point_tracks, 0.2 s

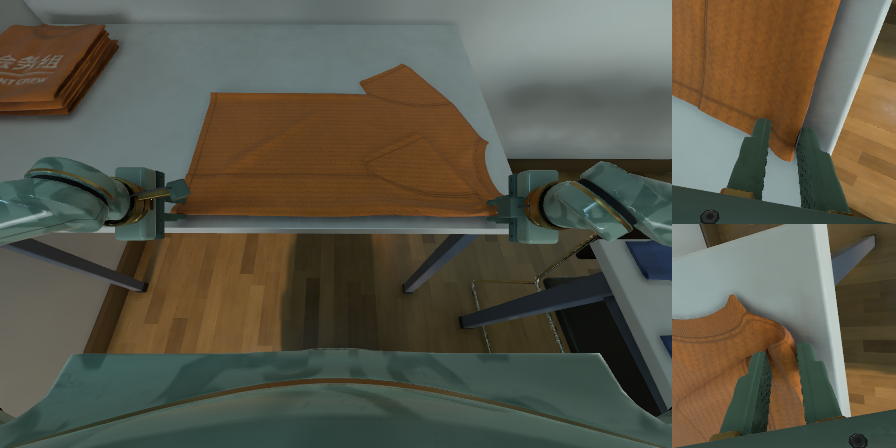R 312 -26 511, 0 0 100, 0 100 0, 21. L -311 -30 512, 0 1 100, 0 100 -1, 22. Base. Head 0 63. Camera 472, 0 -45 -89
0: (543.2, 205.7, 0.391)
1: (494.3, 199.2, 0.511)
2: (494.4, 220.3, 0.511)
10: (128.2, 202.5, 0.392)
11: (176.6, 218.2, 0.512)
12: (176.7, 197.1, 0.512)
base: (0.000, 0.000, 0.000)
head: (-0.001, 1.098)

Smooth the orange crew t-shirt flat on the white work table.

0: (544.1, 204.8, 0.389)
1: (494.7, 196.3, 0.510)
2: (495.0, 222.9, 0.509)
10: (127.6, 201.5, 0.391)
11: (176.0, 220.6, 0.510)
12: (176.3, 194.4, 0.511)
